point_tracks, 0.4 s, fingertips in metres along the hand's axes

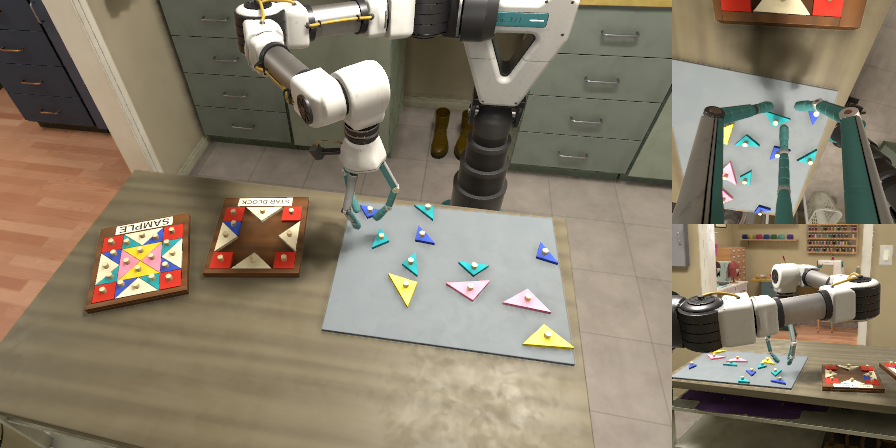R 56 -17 949, 6 68 73, 51 -65 56, 38, tips 0 -25 199, 22 13 200, -22 13 200. Base. Camera 758, -7 -67 -73
0: (361.6, 170.4, 0.861)
1: (355.7, 224.2, 0.933)
2: (369.1, 205.9, 0.966)
3 thumb: (0.000, -0.025, 0.199)
4 index: (0.022, 0.013, 0.200)
5 middle: (-0.022, 0.013, 0.200)
base: (0.000, 0.000, 0.000)

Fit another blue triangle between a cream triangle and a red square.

0: (415.8, 177.4, 0.857)
1: (408.2, 231.5, 0.928)
2: (415.6, 211.4, 0.963)
4 index: (0.021, 0.012, 0.200)
